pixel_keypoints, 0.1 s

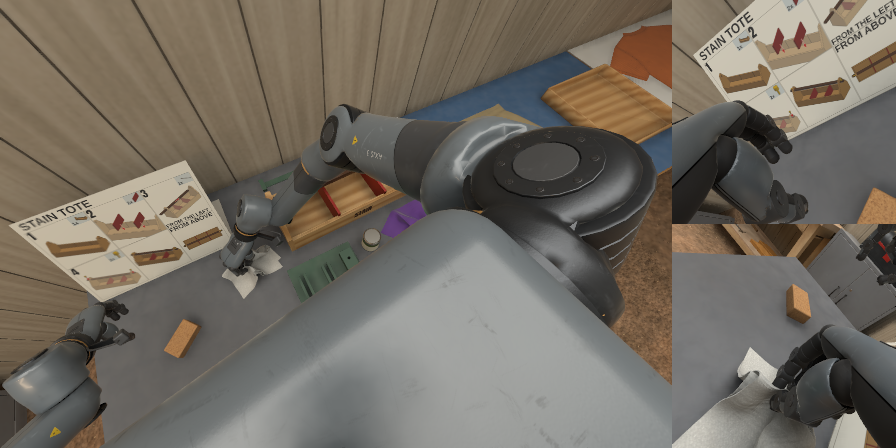R -269 124 814, -2 41 91, -70 65 -31, 0, tips 18 42 124, 25 58 123, 6 52 127, -13 41 61. L -495 235 634, 1 43 90, 63 70 -34, 46, tips 17 -15 124, 26 -79 125, 6 -78 125, -13 -40 67. Base. Head -36 64. Camera 847, 0 -44 -90

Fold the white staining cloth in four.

R396540492412556493406563493t505536479i499485494m500477485r500500497 L244640500292664502284633498t500500500i500500500m500500500r500501500 B500500500
